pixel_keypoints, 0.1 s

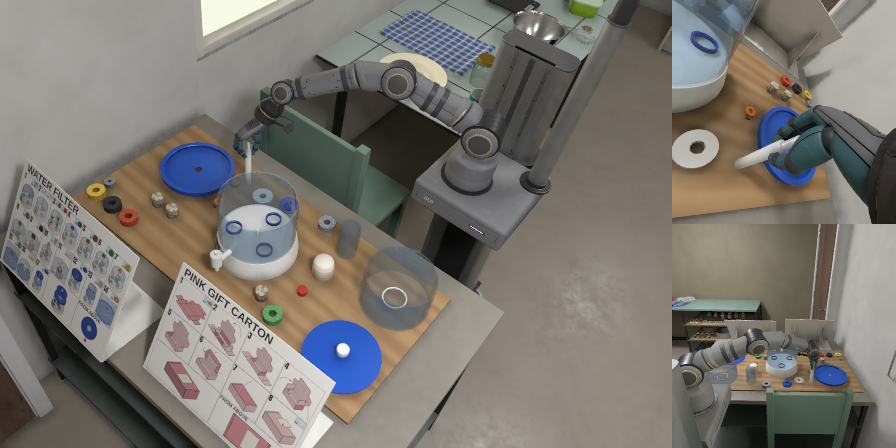R -254 -205 1718, -12 65 75, -92 21 -32, 10, tips 12 26 104, 20 50 105, 5 48 104. Base. Camera 1317, 11 -65 -75

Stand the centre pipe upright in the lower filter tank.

R412335490416383489408385491t502514496i498491497m500497499 B500500500
